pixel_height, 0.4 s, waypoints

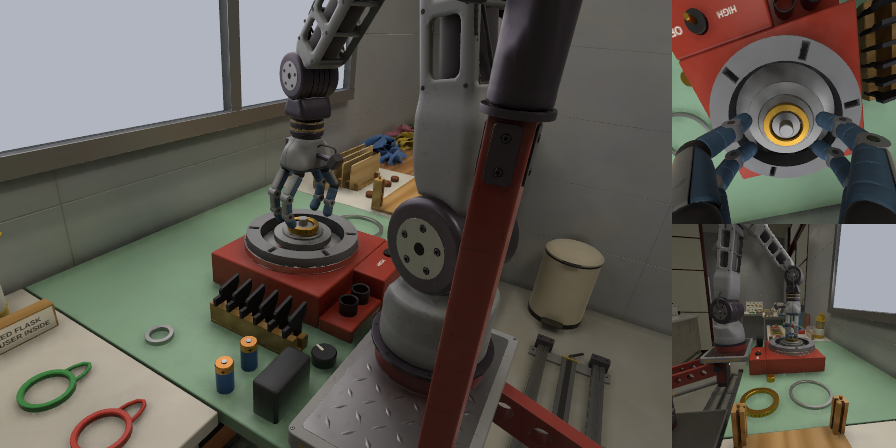R -39 345 770, 0 100 0, -72 0 -69, 70, tips 19 -43 146, 18 43 146, -18 41 146, -18 -41 146. Base. Camera 486, 3 43 90, 100 -6 0

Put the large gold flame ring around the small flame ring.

R337195162500500500532t500483500i500518500m500519500r500481500 B500500500
